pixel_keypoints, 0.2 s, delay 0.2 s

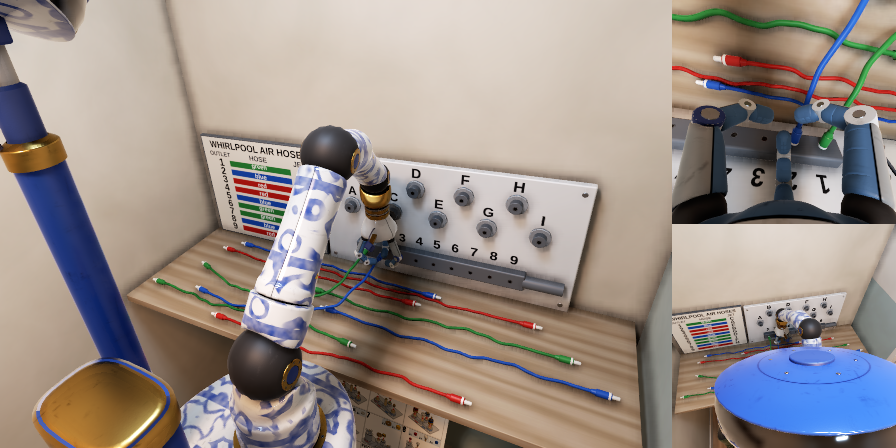R 121 100 1168, 13 83 54, -66 -34 68, 27, tips 0 -21 132, 18 11 133, -19 11 133. Base. Camera 1655, -7 -86 -50

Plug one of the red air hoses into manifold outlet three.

R547502486555565484549554485t500499500i500500500m501500500
